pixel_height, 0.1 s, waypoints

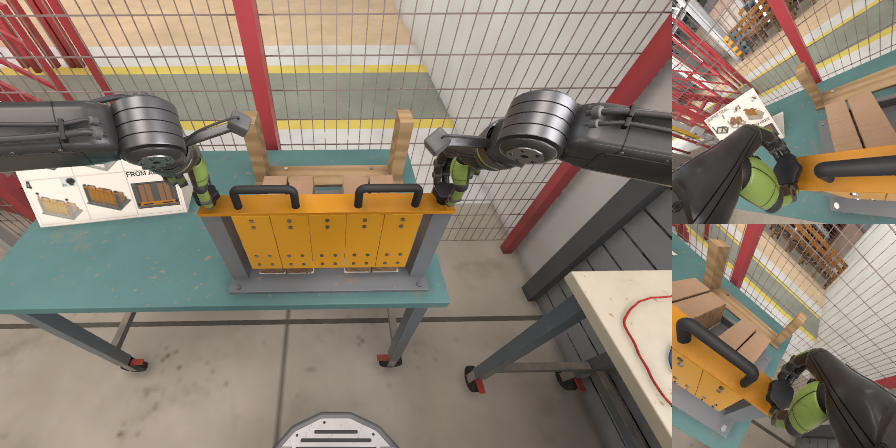R 206 382 402, 1 100 0, -6 0 100, 38, tips 15 21 124, 24 74 125, 6 75 125, -10 40 62, -21 40 56. L -242 384 395, 0 100 0, 44 0 -90, 38, tips 15 -22 124, 23 -75 125, 6 -75 125, -10 -40 59, -21 -40 54. Base. Head 0 50. Camera 684, 0 77 64, 100 0 0

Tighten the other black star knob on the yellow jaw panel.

R445188303502601500486t502519496i499490498m499489497r500500496l500500496 L204192301501601501486t502482496i499511498m500508498r499499497l500498497 B500500500 E503499
